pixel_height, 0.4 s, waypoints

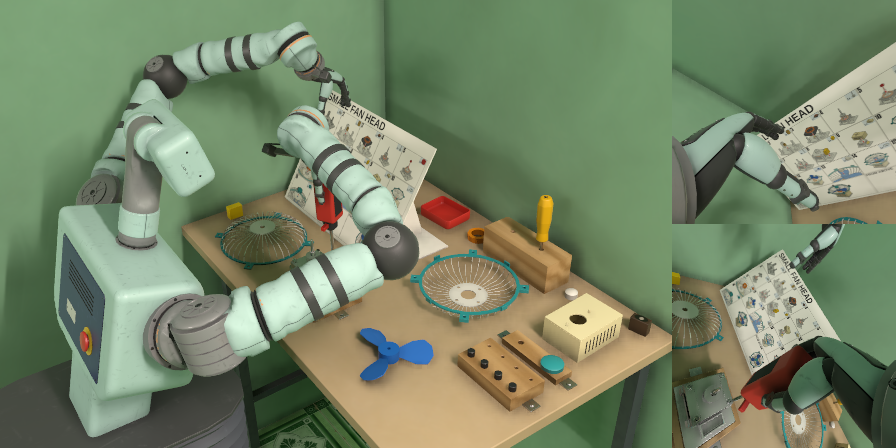R -52 762 1313, -1 100 -1, 49 1 87, 36, tips 13 14 105, 19 62 105, 6 62 104. L -40 694 1551, 0 100 0, -61 0 -79, 81, tips 13 10 103, 18 -89 104, 3 -90 105. Base. Camera 1006, -3 54 84, 100 5 0

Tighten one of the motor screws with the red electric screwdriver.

R328194239500500500485t503532490i499486497m499485495 L332109312 B500500500
